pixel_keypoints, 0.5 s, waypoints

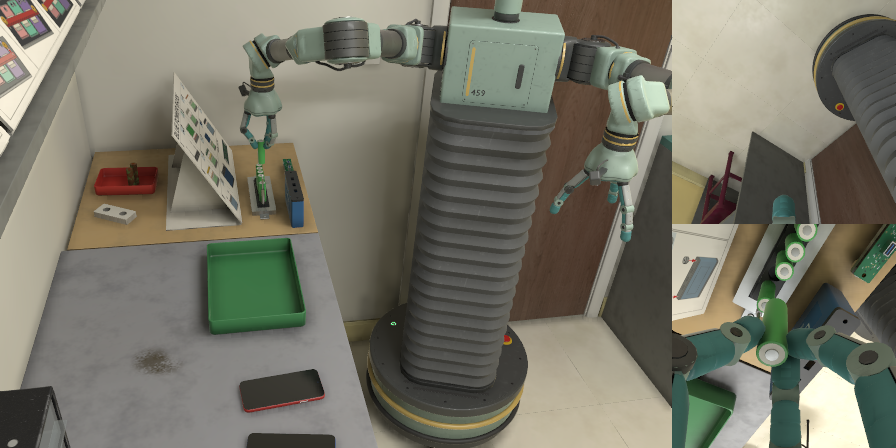R -187 -211 1690, -4 84 55, 98 -7 17, 10, tips 0 -22 148, 7 5 146, -7 5 146. L 522 -22 1298, -3 84 55, -98 -12 13, 142, tips 0 82 147, 71 -41 147, -71 -41 147. Base. Camera 929, 3 -84 -54

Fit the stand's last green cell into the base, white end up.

R427346516424408517431407516t500512495i495493496m504494497 L774402500 B500500500
